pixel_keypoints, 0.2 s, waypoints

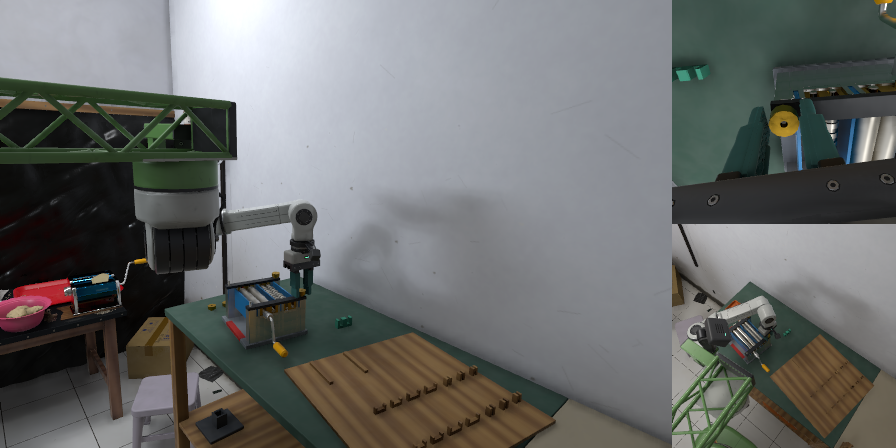R -100 193 1165, -3 98 20, -78 10 -61, 31. Base. Camera 569, 4 -98 -21

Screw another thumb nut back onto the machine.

R465538500468598492461599508 B500500500
